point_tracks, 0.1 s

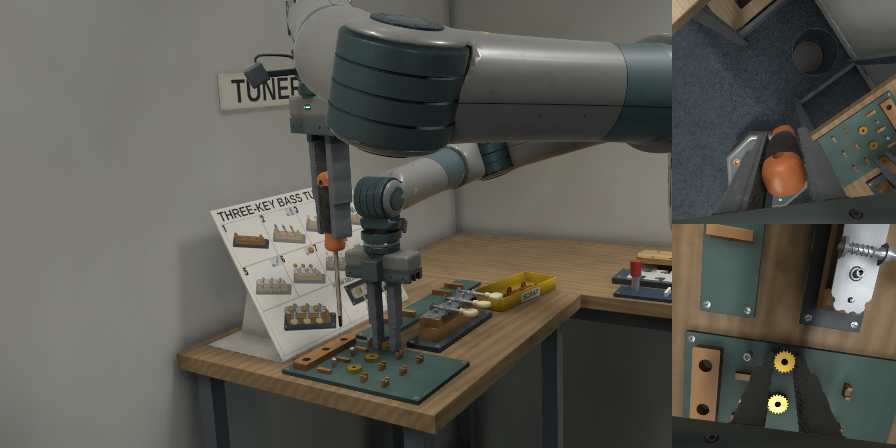R 90 208 1291, 7 98 19, 81 6 -58, 23. L -2 3 930, 7 98 19, -44 -14 89, 33. Base. Camera 475, -6 -98 -19
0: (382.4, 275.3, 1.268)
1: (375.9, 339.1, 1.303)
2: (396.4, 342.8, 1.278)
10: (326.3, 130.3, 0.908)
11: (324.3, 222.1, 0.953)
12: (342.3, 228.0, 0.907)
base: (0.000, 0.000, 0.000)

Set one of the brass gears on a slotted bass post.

0: (385.2, 256.3, 1.268)
1: (384.0, 321.5, 1.297)
2: (393.6, 323.1, 1.285)
10: (326.5, 130.1, 0.907)
11: (326.0, 222.4, 0.949)
12: (340.6, 227.2, 0.911)
